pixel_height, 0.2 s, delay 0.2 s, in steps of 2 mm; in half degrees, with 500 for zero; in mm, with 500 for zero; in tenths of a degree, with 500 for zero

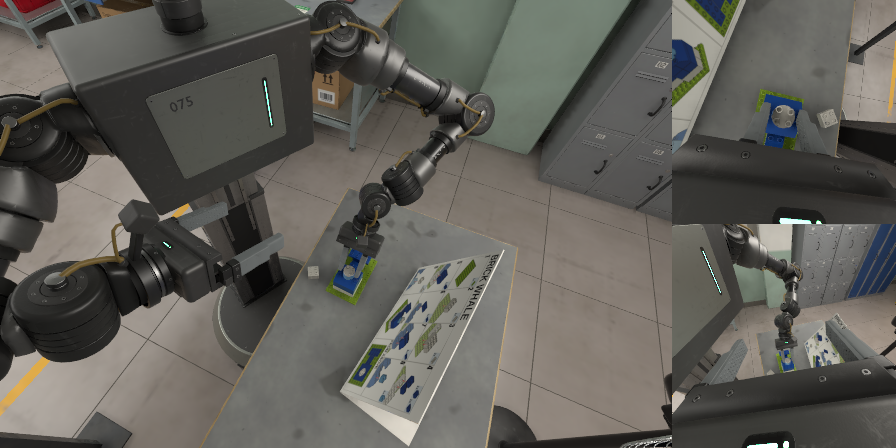R -116 386 265, 63 31 71, 77 -22 -60, 110. L 58 815 423, -25 85 -46, -89 -2 45, 38. Base. Camera 1715, 2 82 57, 100 -3 0

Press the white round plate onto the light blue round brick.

R244225664 L349267452500500500503 B500500500
